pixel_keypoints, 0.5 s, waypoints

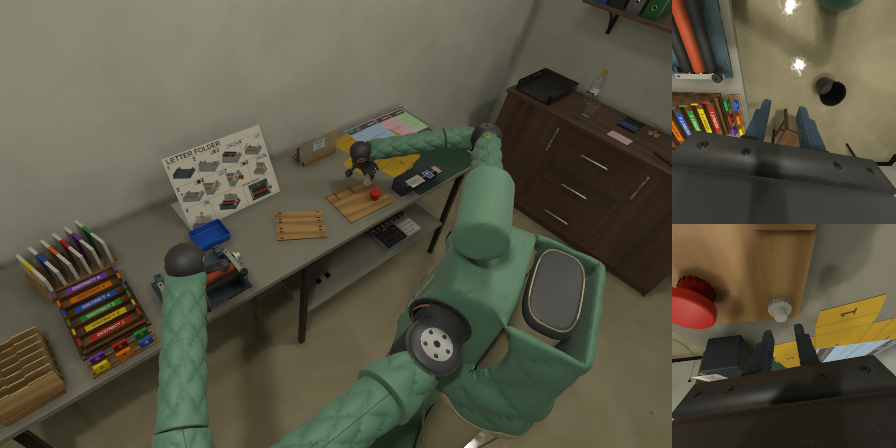R 149 -225 1876, 24 34 91, -76 -52 39, 29. L -346 228 1051, -8 69 72, 47 66 -58, 36. Base. Camera 2052, 9 -68 -72

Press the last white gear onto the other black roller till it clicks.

R526410505535433505526425505 L357591500367645500361619500 B500500500
